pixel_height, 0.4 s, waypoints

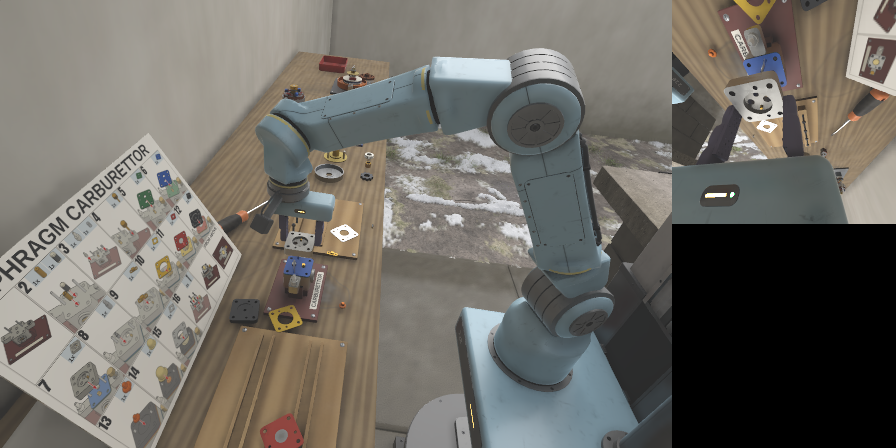R -50 446 550, -1 100 0, -99 -1 13, 50. Camera 579, 5 60 80, 100 -8 0

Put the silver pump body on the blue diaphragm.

R286238122500500500495
